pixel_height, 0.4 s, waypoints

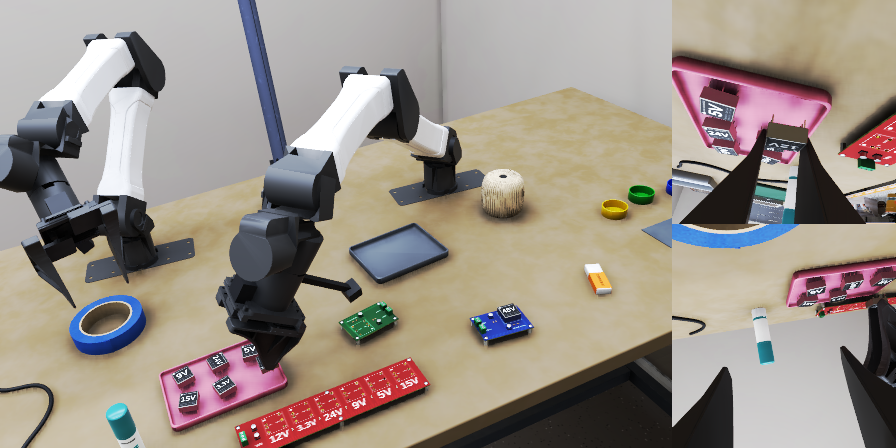R -402 503 677, 48 58 -66, 82 -2 58, 75. L -158 575 586, -54 82 -19, 39 5 -92, 25. Camera 619, -6 54 84, 99 12 0

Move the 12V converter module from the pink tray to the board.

R097287117 L276331070508449488489
